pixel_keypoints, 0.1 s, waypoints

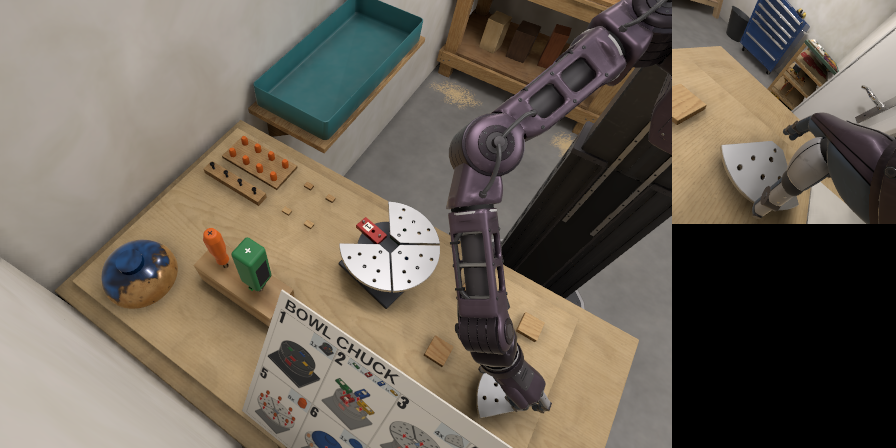R 304 282 757, 0 52 86, 83 48 -29, 81, tips 13 -11 103, 20 89 104, 6 90 105, -8 34 56, -18 33 50. Base. Camera 854, 2 -51 -86

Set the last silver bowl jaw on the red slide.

R695719519644718516697768517t500500500i500500500m500499500r500500500l500500500 B500500500
